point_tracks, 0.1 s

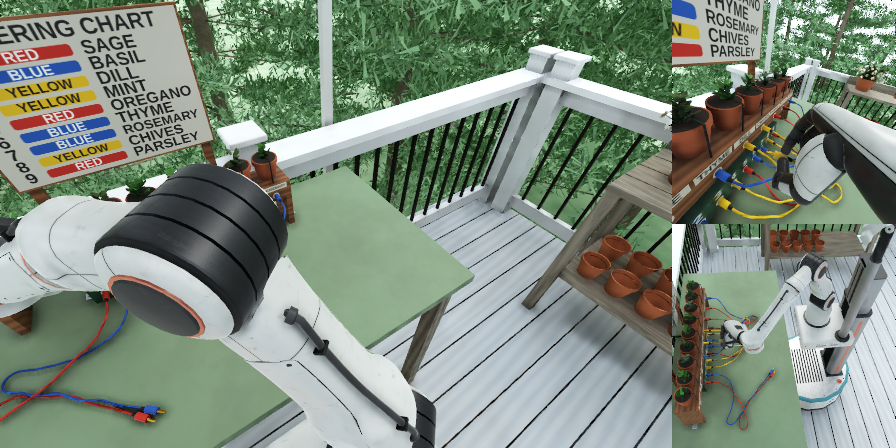R -408 74 711, -16 35 92, 76 -56 34, 0, tips 25 52 154, 26 78 156, 9 64 89, -15 61 79, -31 60 72. Base. Head -33 44. Camera 721, 0 -72 -69
0: (131.5, 239.8, 0.600)
1: (150.6, 258.3, 0.707)
2: (159.0, 253.0, 0.714)
3: (0.025, 0.052, 0.154)
4: (0.026, 0.078, 0.156)
5: (0.009, 0.064, 0.089)
6: (-0.015, 0.061, 0.079)
7: (-0.031, 0.060, 0.072)
base: (0.000, 0.000, 0.000)
head: (-0.571, 0.766)

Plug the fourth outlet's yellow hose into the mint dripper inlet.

0: (128.8, 237.9, 0.612)
1: (152.2, 253.4, 0.723)
2: (160.5, 248.8, 0.728)
3: (0.028, 0.075, 0.142)
4: (0.030, 0.058, 0.143)
6: (-0.015, 0.062, 0.079)
